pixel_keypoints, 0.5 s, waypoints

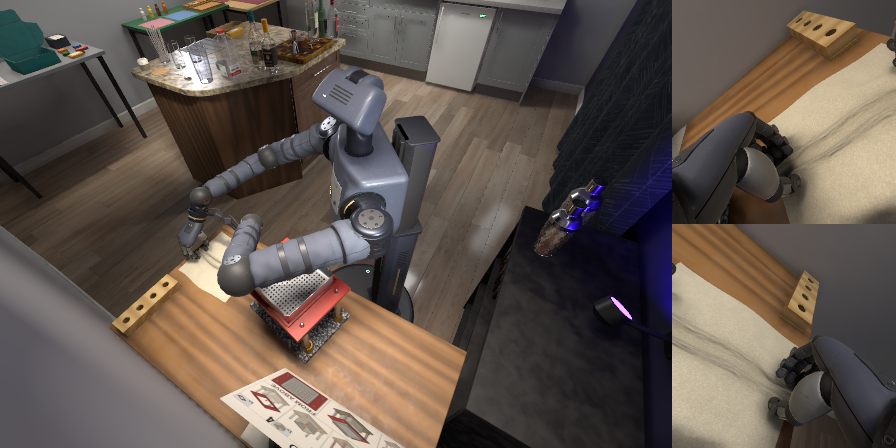R -514 109 1161, 4 68 73, -55 63 -55, 26, tips 15 23 125, 21 64 125, 4 64 125, -13 60 122, -28 62 109. L -348 187 1087, -2 64 77, 55 -63 54, 27, tips 15 -21 125, 21 -62 126, 4 -66 125, -13 -63 122, -28 -90 109. Base. Camera 950, -2 -66 -75

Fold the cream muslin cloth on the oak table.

R352511502368538497362545506t500512500i500492501m500490500r500490500l500490500 L394550501405574496399582506t500490500i500511500m500509500r500511500l500500500 B500500500
